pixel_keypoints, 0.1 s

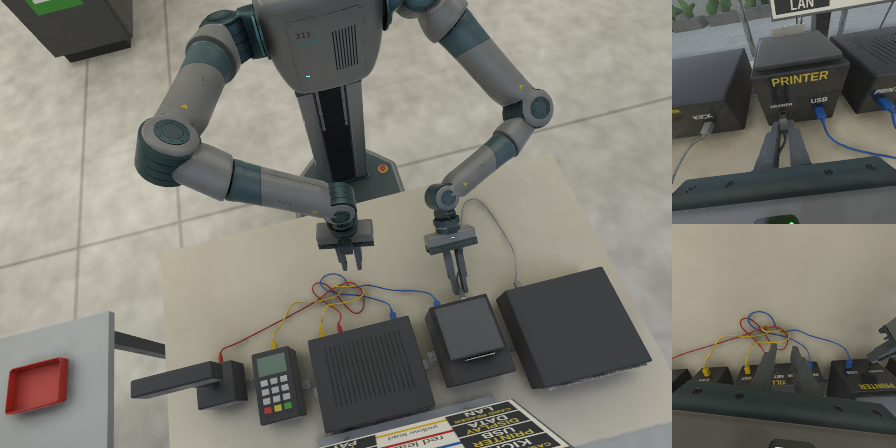R 42 105 1049, 14 57 81, 99 -7 -12, 26. L 339 176 1104, 24 95 17, -97 25 0, 14. Base. Camera 2010, -10 -40 -91

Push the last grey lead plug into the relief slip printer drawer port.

R509521500 L615536498619599498626596498
